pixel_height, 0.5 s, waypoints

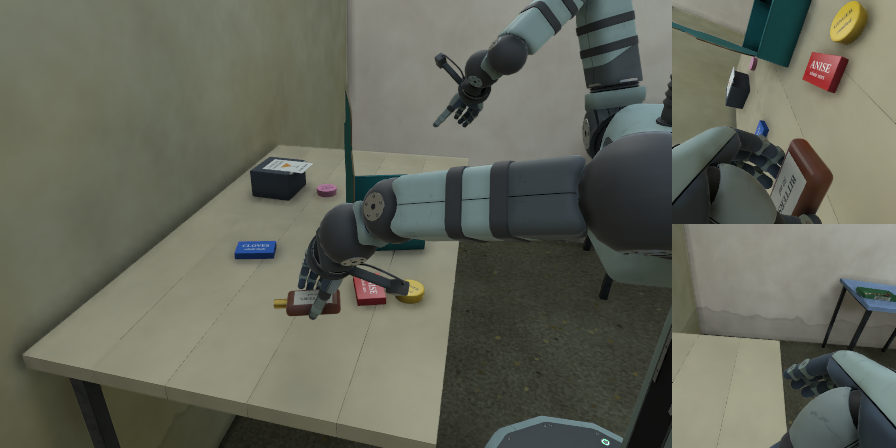R 256 304 1116, -48 80 37, 67 7 74, 81, tips 13 -10 103, 18 89 104, 3 90 105, -11 90 102. L -39 429 590, -34 94 3, 0 3 -100, 44, tips 12 -13 104, 18 -69 105, 3 -70 105, -11 -70 102. Base. Camera 525, -1 45 89, 100 2 0

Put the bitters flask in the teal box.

R447119221 L314300096500500500485t501484497i500510499m500504499r500501500 B490358557
